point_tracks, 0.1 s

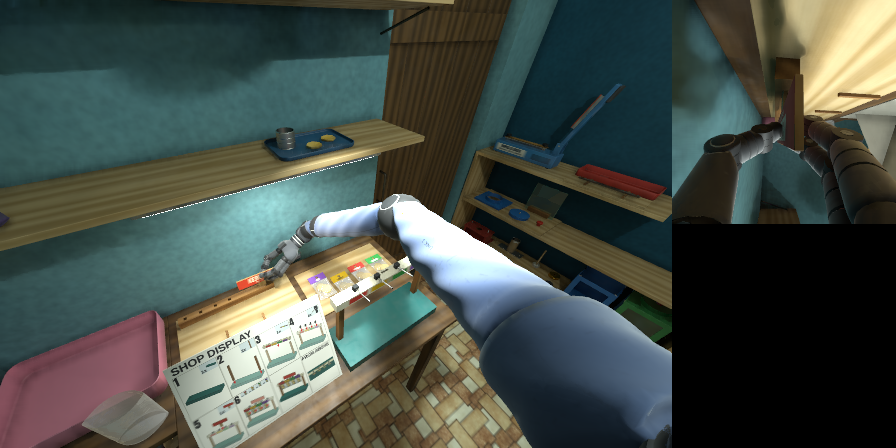R -300 208 1049, -71 70 -9, 57 49 -66, 1, tips 0 -12 176, 15 12 177, -15 11 178. Base. Head -11 37. Camera 908, 0 -79 -61
0: (284.3, 252.0, 1.060)
1: (262.8, 270.8, 1.056)
2: (264.6, 273.9, 1.042)
3: (0.000, -0.012, 0.176)
4: (0.015, 0.012, 0.177)
5: (-0.015, 0.011, 0.178)
base: (0.000, 0.000, 0.000)
head: (-0.185, 0.654)

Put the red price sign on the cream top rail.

0: (284.1, 250.2, 1.054)
1: (262.5, 269.1, 1.050)
2: (264.3, 272.1, 1.037)
3: (0.000, 0.001, 0.170)
4: (0.015, 0.002, 0.174)
5: (-0.015, 0.001, 0.173)
